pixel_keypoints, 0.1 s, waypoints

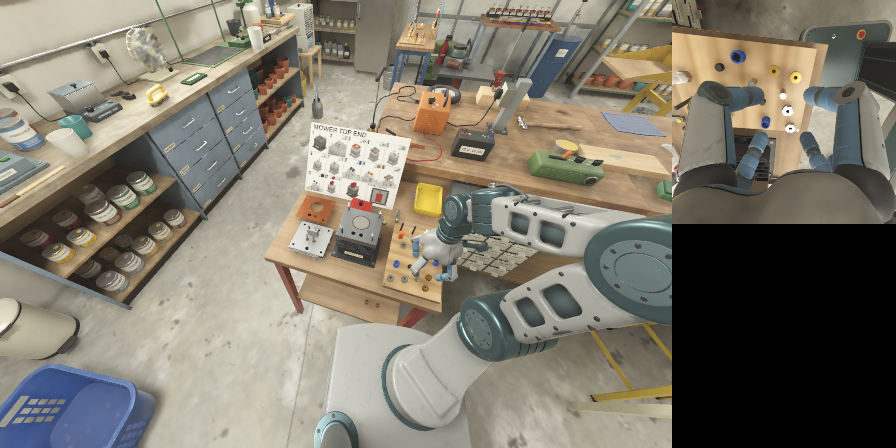R 283 126 692, 0 61 79, -84 43 -33, 73, tips 0 -46 157, 46 0 157, 0 46 157, -46 0 157. Base. Camera 748, 0 -60 -80

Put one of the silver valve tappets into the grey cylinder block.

R600537541594559528579573544t500516500i484500500m500484500r516500500 B500500500
